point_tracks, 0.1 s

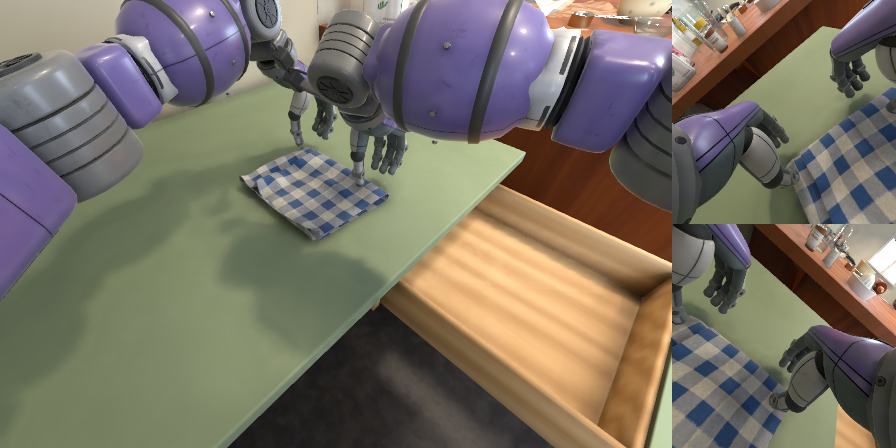R 58 -91 518, -3 73 69, 60 -54 59, 42, tips 15 18 124, 21 75 125, 4 75 125, -13 76 122. L -46 -172 584, -8 74 67, -76 39 -53, 43, tips 15 -18 124, 21 -76 126, 4 -76 125, -13 -76 122. Base. Head 6 46. Camera 1149, 0 -70 -72
0: (377.3, 99.7, 0.435)
1: (358.6, 178.2, 0.500)
2: (378.0, 162.6, 0.536)
3: (0.015, 0.018, 0.124)
4: (0.021, 0.075, 0.125)
5: (0.004, 0.075, 0.125)
6: (-0.013, 0.076, 0.122)
10: (313.0, 66.8, 0.504)
11: (297.7, 138.1, 0.568)
12: (323.6, 130.4, 0.601)
13: (0.015, -0.018, 0.124)
14: (0.021, -0.076, 0.126)
15: (0.004, -0.076, 0.125)
16: (-0.013, -0.076, 0.122)
base: (0.000, 0.000, 0.000)
head: (0.100, 0.800)

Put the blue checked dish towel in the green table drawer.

0: (376.7, 105.3, 0.441)
1: (358.4, 182.2, 0.505)
2: (377.6, 166.5, 0.542)
3: (0.015, 0.019, 0.124)
10: (313.4, 73.7, 0.512)
11: (298.3, 143.3, 0.576)
12: (323.8, 135.4, 0.609)
16: (-0.013, -0.077, 0.122)
head: (0.097, 0.800)
